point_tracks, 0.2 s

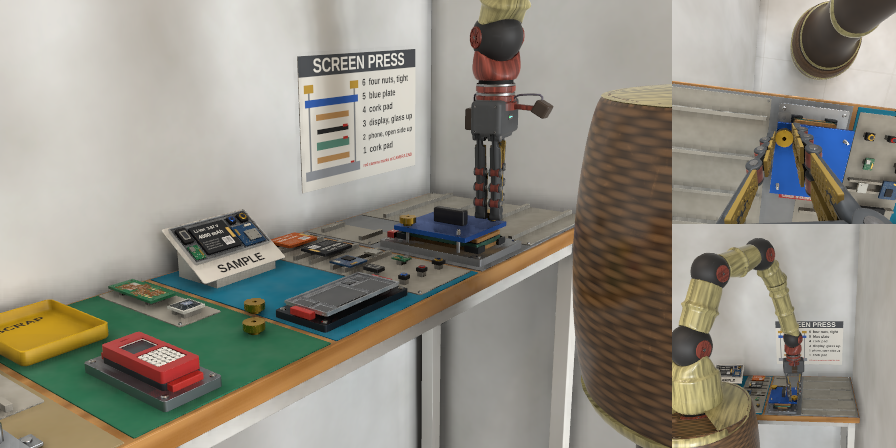R 266 -32 1285, 3 97 25, -53 23 -82, 26. Base. Camera 366, -2 -97 -25
0: (493.6, 133.5, 1.255)
1: (496.6, 201.2, 1.304)
2: (487.0, 206.8, 1.266)
base: (0.000, 0.000, 0.000)

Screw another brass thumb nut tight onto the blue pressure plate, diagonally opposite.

0: (493.9, 134.0, 1.254)
1: (501.5, 203.1, 1.293)
2: (482.7, 206.2, 1.275)
